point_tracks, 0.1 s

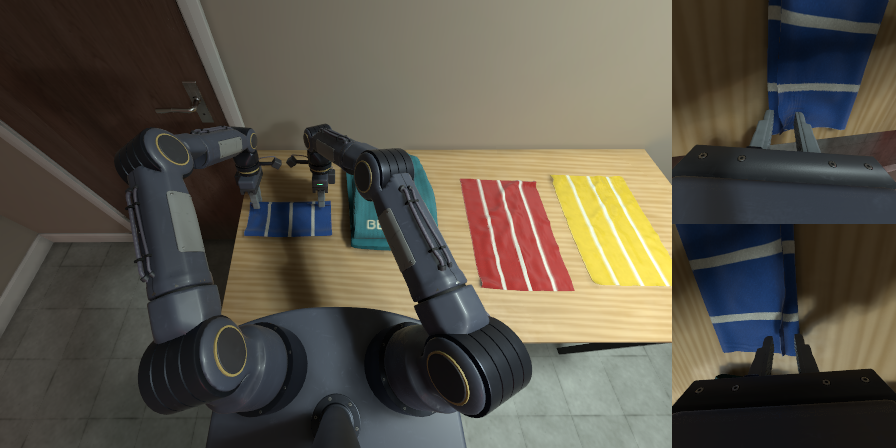R -48 -80 919, 0 71 70, 0 -70 71, 26. L -263 -74 916, 0 71 70, 0 70 -71, 26. Base. Head 0 60. Camera 1591, 0 -49 -87
0: (319.4, 168.7, 0.835)
1: (320.5, 203.7, 0.902)
2: (321.0, 194.8, 0.935)
10: (248.4, 170.4, 0.832)
11: (255.0, 205.4, 0.900)
12: (257.8, 196.5, 0.933)
base: (0.000, 0.000, 0.000)
head: (-0.002, 1.052)

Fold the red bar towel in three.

0: (319.3, 165.8, 0.835)
1: (320.6, 200.3, 0.906)
2: (321.0, 191.2, 0.938)
10: (248.5, 167.6, 0.832)
11: (255.4, 202.1, 0.903)
12: (258.0, 193.0, 0.935)
head: (0.000, 1.052)
